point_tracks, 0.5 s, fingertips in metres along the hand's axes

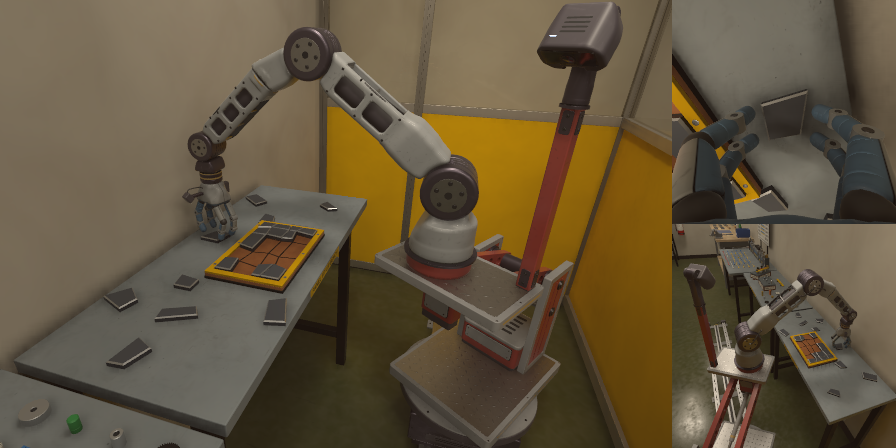R -348 15 1153, -3 90 43, -80 -28 53, 63, tips 19 -39 147, 18 39 147, -18 39 147, -18 -39 147. Base. Camera 546, 2 -90 -43
0: (211.8, 189.7, 1.101)
1: (225.6, 232.1, 1.131)
2: (207.4, 224.1, 1.174)
3 thumb: (0.019, -0.039, 0.147)
4 index: (0.018, 0.039, 0.147)
5 middle: (-0.018, 0.039, 0.147)
6 ring: (-0.018, -0.039, 0.147)
base: (0.000, 0.000, 0.000)

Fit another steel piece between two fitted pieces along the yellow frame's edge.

0: (212.7, 196.1, 1.109)
1: (225.6, 237.8, 1.140)
2: (208.6, 230.2, 1.181)
3 thumb: (0.019, -0.036, 0.147)
4 index: (0.018, 0.036, 0.147)
5 middle: (-0.018, 0.036, 0.147)
6 ring: (-0.018, -0.036, 0.146)
